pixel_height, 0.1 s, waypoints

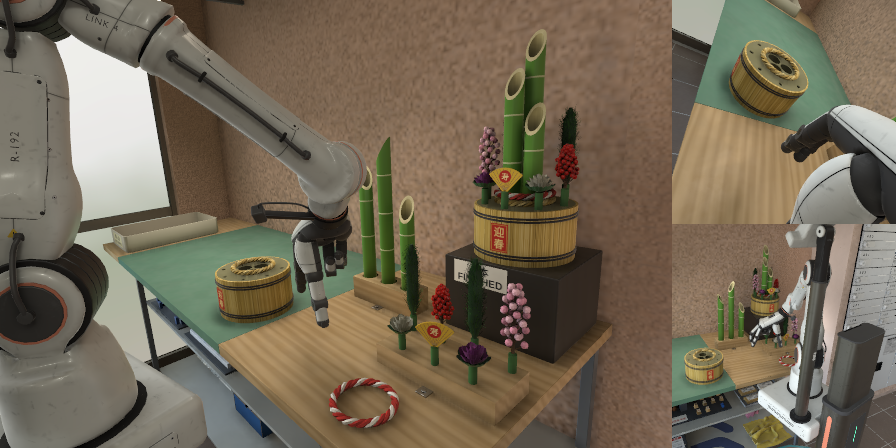R -65 317 719, -1 100 2, -24 -2 97, 136, tips 21 -12 176, 34 146 178, 9 146 178, -14 57 94, -30 56 84. Base. Camera 461, -2 23 97, 100 7 0

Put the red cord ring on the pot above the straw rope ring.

R328313131498501499499t500500500i500500500m500500500r500500499l500500499 B500500500
